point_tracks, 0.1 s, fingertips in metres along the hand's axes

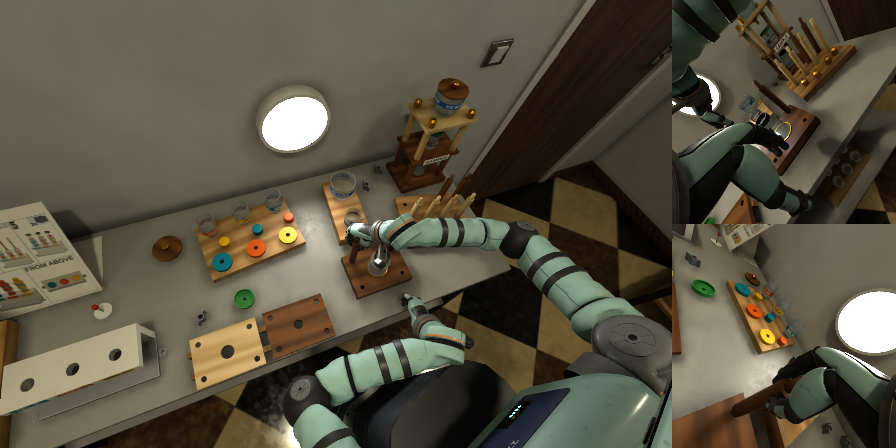R 59 58 898, -7 49 87, -78 -58 26, 15, tips 13 25 104, 20 53 105, 5 53 105. L 196 243 826, -7 50 87, 19 86 -48, 60, tips 12 -3 105, 20 -75 105, 6 -76 106. Base. Camera 965, 7 -49 -87
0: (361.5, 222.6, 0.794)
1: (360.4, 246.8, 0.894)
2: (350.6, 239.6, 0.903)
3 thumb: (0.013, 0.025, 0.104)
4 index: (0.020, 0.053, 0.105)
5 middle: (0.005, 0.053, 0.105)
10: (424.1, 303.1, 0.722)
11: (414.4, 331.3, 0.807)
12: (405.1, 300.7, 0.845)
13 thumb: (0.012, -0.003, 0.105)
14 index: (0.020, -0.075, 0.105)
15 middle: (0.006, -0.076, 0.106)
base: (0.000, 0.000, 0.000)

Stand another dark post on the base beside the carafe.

0: (360.9, 223.9, 0.802)
1: (357.8, 246.2, 0.904)
2: (352.3, 242.1, 0.909)
3 thumb: (0.015, 0.036, 0.101)
4 index: (0.019, 0.045, 0.103)
5 middle: (0.005, 0.049, 0.103)
10: (424.2, 303.0, 0.722)
11: (414.5, 331.4, 0.807)
12: (405.1, 300.6, 0.845)
13 thumb: (0.013, -0.002, 0.105)
15 middle: (0.006, -0.076, 0.105)
